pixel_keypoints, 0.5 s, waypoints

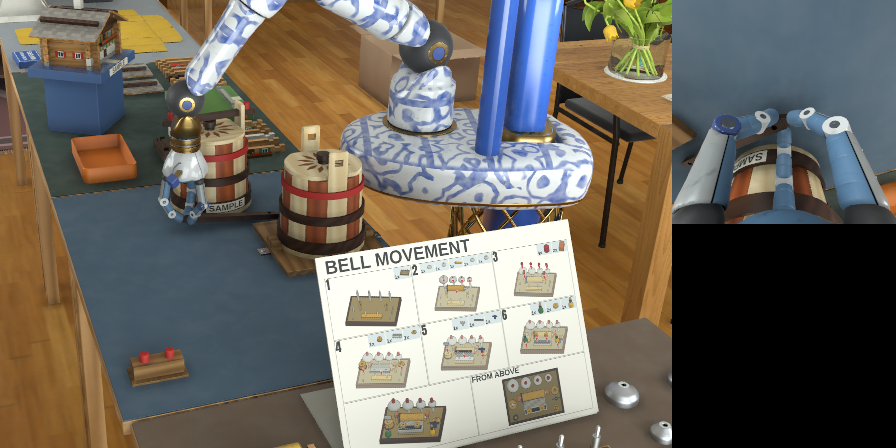R -309 -17 1956, -7 90 44, -79 -31 52, 13, tips 0 -16 146, 11 6 144, -13 8 146. Base. Camera 899, 4 -90 -44

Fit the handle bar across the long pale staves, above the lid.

R359388449363473455353471448t500512494i490494495m513490491 B500500500
